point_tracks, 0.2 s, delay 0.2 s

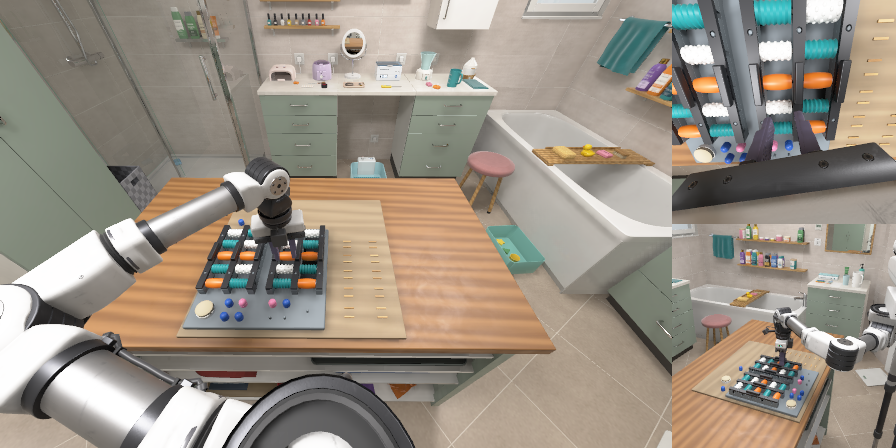R -127 74 617, 0 71 70, 98 -13 13, 29. Base. Camera 588, 0 -71 -70
0: (276.1, 217.7, 0.533)
1: (274.3, 254.1, 0.613)
2: (294.1, 251.2, 0.620)
base: (0.000, 0.000, 0.000)

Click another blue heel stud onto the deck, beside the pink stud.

0: (280.0, 188.9, 0.605)
1: (277.9, 224.6, 0.687)
2: (295.6, 222.3, 0.693)
